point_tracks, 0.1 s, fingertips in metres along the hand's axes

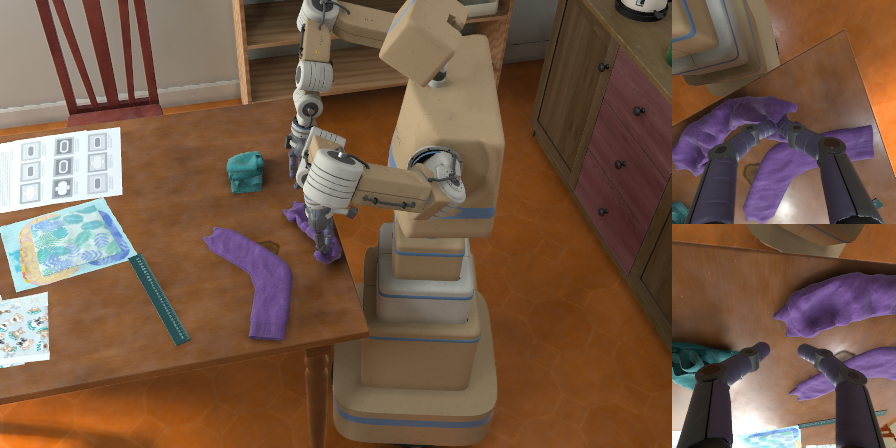R -107 -118 2061, -17 76 63, 27 65 -71, 29, tips 0 -23 146, 0 23 146. L -23 56 1847, 10 72 68, -22 69 -69, 0, tips 0 0 145, 0 -15 146. Base. Camera 2265, 1 -70 -72
0: (300.4, 140.1, 1.985)
1: (291.9, 172.2, 2.079)
2: (296.2, 183.7, 2.044)
3 thumb: (0.000, -0.023, 0.146)
4 index: (0.000, 0.023, 0.146)
10: (319.1, 209.2, 1.765)
11: (324.1, 249.9, 1.840)
12: (326.1, 243.8, 1.854)
13 thumb: (0.000, 0.000, 0.145)
14 index: (0.000, -0.015, 0.146)
base: (0.000, 0.000, 0.000)

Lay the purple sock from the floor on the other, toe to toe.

0: (302.8, 146.1, 1.978)
1: (293.1, 177.1, 2.073)
2: (297.5, 189.1, 2.039)
10: (319.2, 209.2, 1.765)
11: (324.2, 249.9, 1.840)
12: (326.2, 243.8, 1.854)
13 thumb: (0.000, -0.013, 0.137)
14 index: (0.000, 0.005, 0.137)
